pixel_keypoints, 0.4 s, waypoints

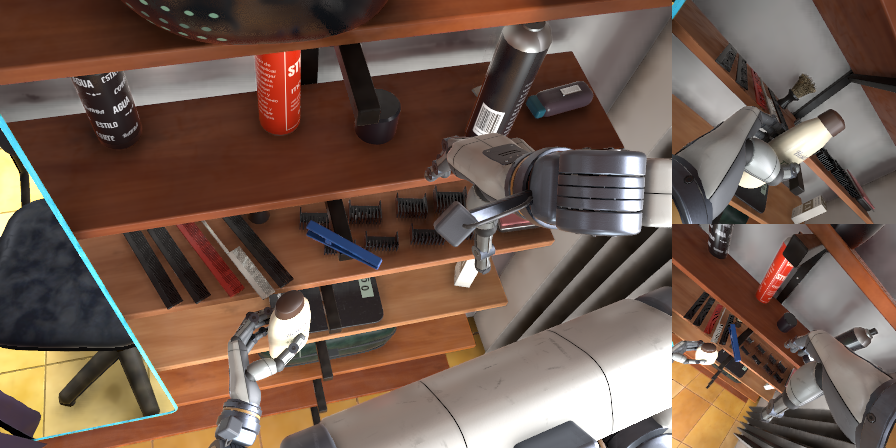R 131 -9 665, -6 50 87, -33 -83 45, 96, tips 15 -12 123, 21 106 124, 4 106 125, -13 107 122, -28 104 102. L -82 165 1013, 74 -56 37, 67 68 -31, 41, tips 15 -17 124, 20 -73 125, 4 -73 125, -13 -72 121, -28 -70 109. Camera 1996, 5 -50 -87

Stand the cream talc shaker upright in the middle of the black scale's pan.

R640419556 L391731532457677533440647528t501479496i501511498m500507498r500502500l500501500
